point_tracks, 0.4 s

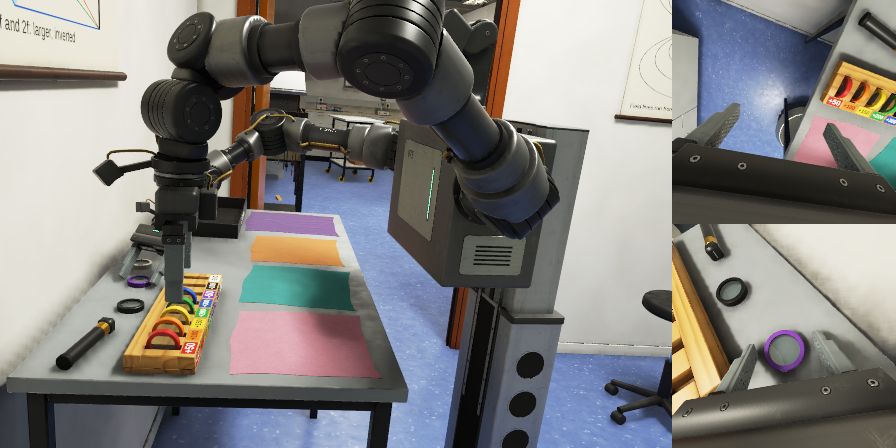R -439 117 1203, -29 83 -48, -94 -15 30, 73. L -203 65 697, -9 97 25, -18 -26 95, 110. Base. Camera 464, 9 -97 -25
0: (162.4, 230.6, 1.260)
1: (156.1, 279.3, 1.189)
2: (121.6, 271.6, 1.217)
10: (179.5, 182.0, 0.667)
11: (182.6, 257.3, 0.758)
12: (172.7, 292.3, 0.635)
base: (0.000, 0.000, 0.000)

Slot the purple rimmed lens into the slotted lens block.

0: (162.4, 230.6, 1.260)
1: (154.7, 279.0, 1.189)
2: (122.9, 272.0, 1.215)
10: (179.5, 182.1, 0.667)
11: (182.6, 257.3, 0.758)
12: (172.7, 292.4, 0.635)
